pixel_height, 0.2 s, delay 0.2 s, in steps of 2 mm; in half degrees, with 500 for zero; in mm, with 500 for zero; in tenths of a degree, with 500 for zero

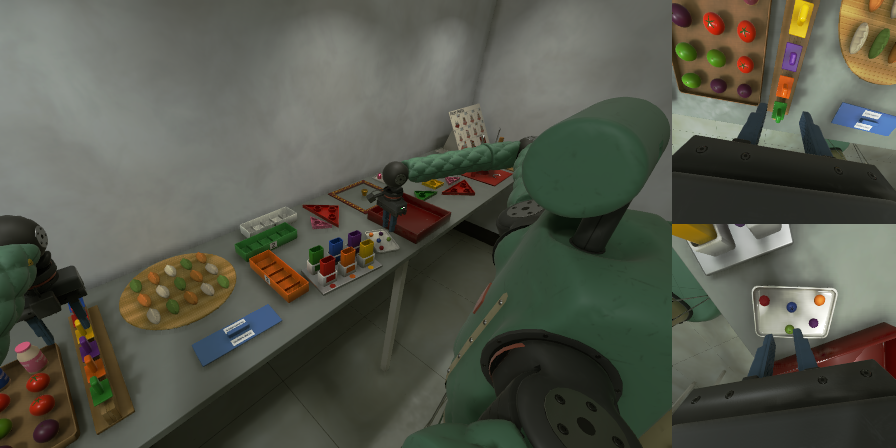R 208 633 987, 0 100 0, -53 0 85, 26. L -515 512 408, 0 100 0, 74 0 67, 46. Base. Camera 1515, 1 54 84, 100 -2 0

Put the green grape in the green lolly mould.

R389230424500525500500 L066328501 B500500500
